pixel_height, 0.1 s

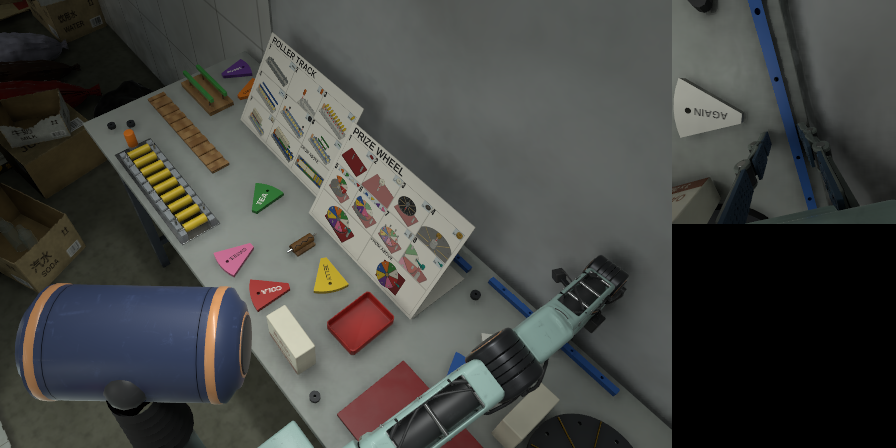R 537 1193 548, 1 100 0, 78 0 62, 46. Base. Camera 1223, 1 80 59, 100 -1 0

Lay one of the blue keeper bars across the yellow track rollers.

R555337030500500500460 B500500500
